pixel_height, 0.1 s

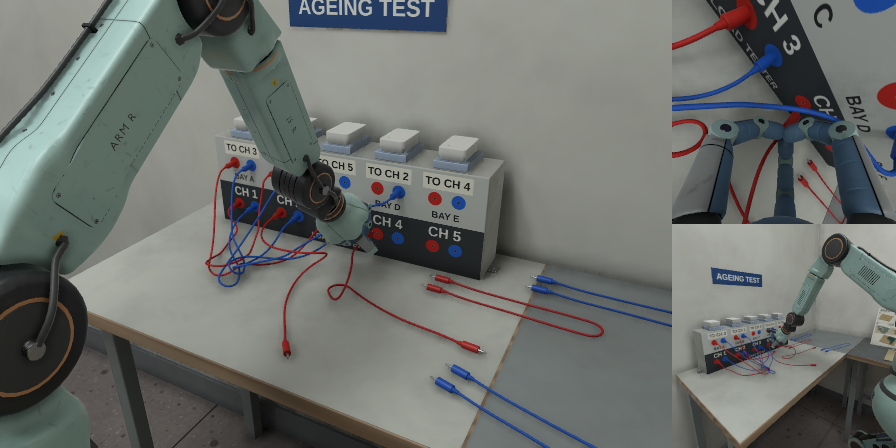R 38 485 942, 39 72 58, 92 -34 -19, 1, tips 0 -8 133, 5 4 131, -8 7 133. Base. Camera 546, -1 43 90, 100 3 0

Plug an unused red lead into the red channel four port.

R363238057500498499499t500511492i490493492m513490488 B500500500
